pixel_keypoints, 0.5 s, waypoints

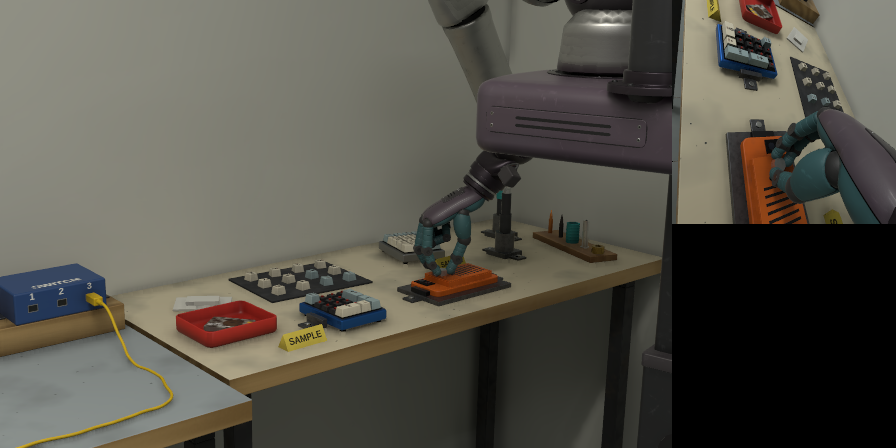R 177 71 1605, 0 97 24, -100 0 -2, 7, tips 16 36 124, 24 58 125, 6 58 124, -10 41 57, -22 41 52. Base. Camera 1311, 0 -97 -24

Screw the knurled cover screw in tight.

R608457499608564494602560506t501522491i498490496m499493497r500502499l500501499 B500500500
